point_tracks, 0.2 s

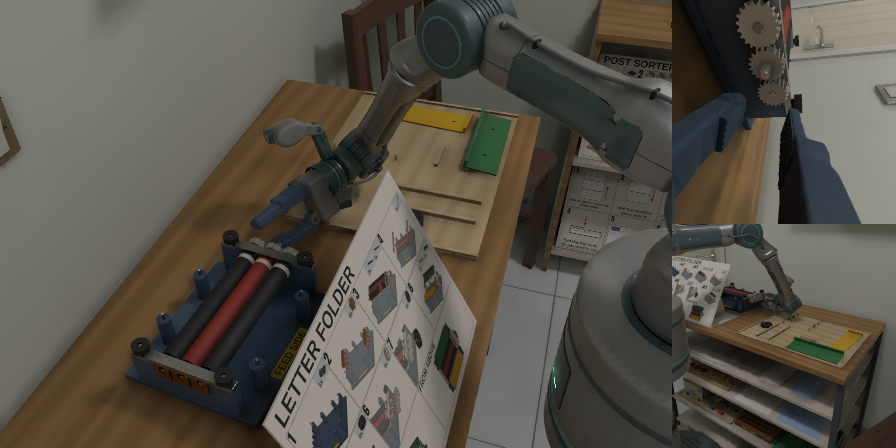R -126 2 1142, -71 54 -45, -35 -83 -44, 38. Base. Camera 816, -3 -76 -65
0: (311.8, 187.1, 1.196)
1: (267.3, 238.1, 1.155)
2: (253.4, 209.6, 1.129)
base: (0.000, 0.000, 0.000)

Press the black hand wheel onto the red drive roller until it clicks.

0: (317.1, 173.7, 1.181)
1: (277.3, 233.1, 1.151)
2: (254.7, 194.3, 1.116)
